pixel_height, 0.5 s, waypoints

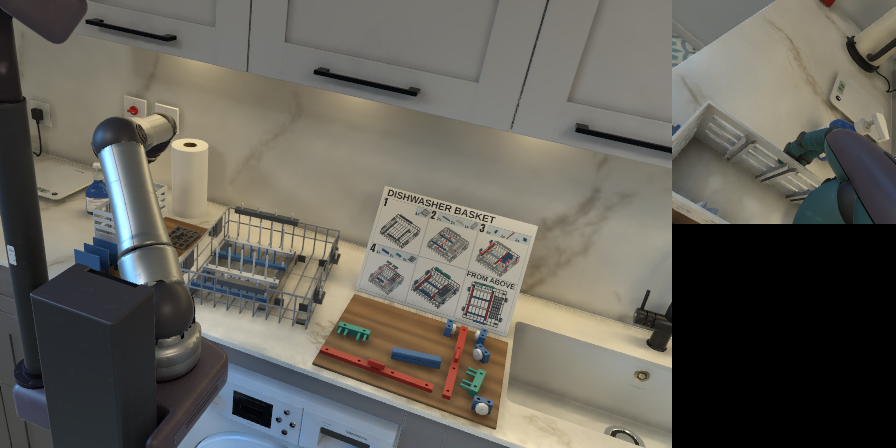R -465 743 1410, 13 99 -5, -94 14 32, 74, tips 15 2 125, 24 92 126, 6 92 125, -10 42 57, -22 41 51. Base. Camera 900, 6 47 88, 99 -13 0

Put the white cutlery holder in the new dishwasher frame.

R170183227500497500485t501523500i498489501m500488498r499500500l500500500
